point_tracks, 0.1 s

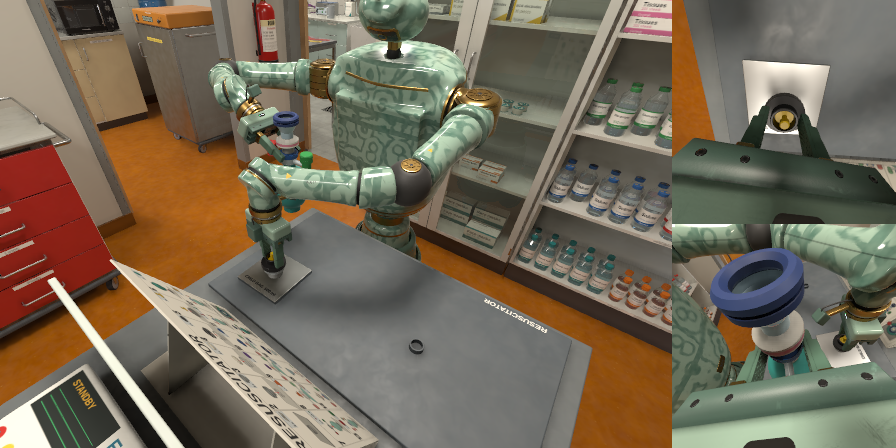R -118 -175 822, 68 73 -10, -60 47 -64, 45. L -150 78 798, -1 79 61, 68 45 -58, 41. Base. Camera 625, 2 -79 -61
0: (254.7, 117.5, 0.834)
1: (295.8, 147.2, 0.843)
2: (277.2, 156.3, 0.801)
10: (265.9, 214.9, 0.725)
11: (279.2, 262.4, 0.780)
12: (264.5, 249.4, 0.815)
base: (0.000, 0.000, 0.000)

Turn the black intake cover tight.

0: (254.6, 117.5, 0.834)
1: (294.9, 147.6, 0.840)
2: (278.1, 155.7, 0.802)
10: (266.3, 214.5, 0.724)
11: (282.6, 264.7, 0.772)
12: (262.1, 246.6, 0.821)
